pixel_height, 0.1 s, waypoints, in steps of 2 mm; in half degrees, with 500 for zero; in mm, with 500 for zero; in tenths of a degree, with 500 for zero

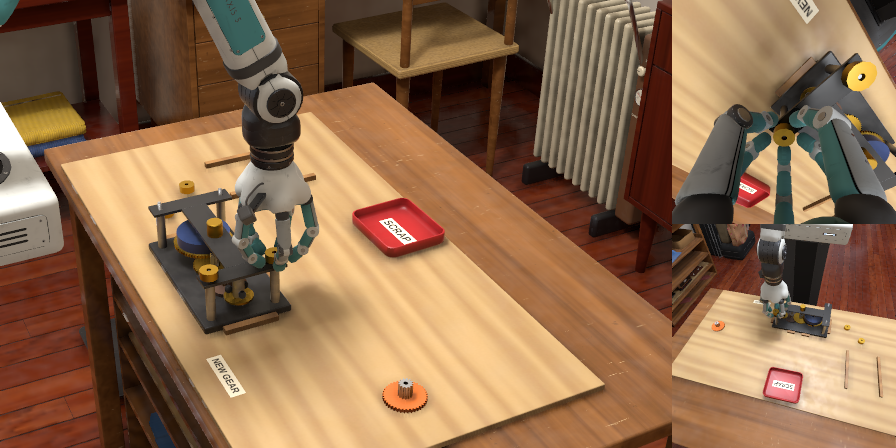R -77 881 1338, 0 100 -1, -32 1 95, 34, tips 0 -25 146, 23 -8 146, 15 20 146, -14 20 146, -23 -8 146. Base. Camera 1748, 1 53 85, 100 -1 0

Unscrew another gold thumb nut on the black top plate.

R273251434500599500501t500500500i501500500m500500500r499500500l498500500 B500500500
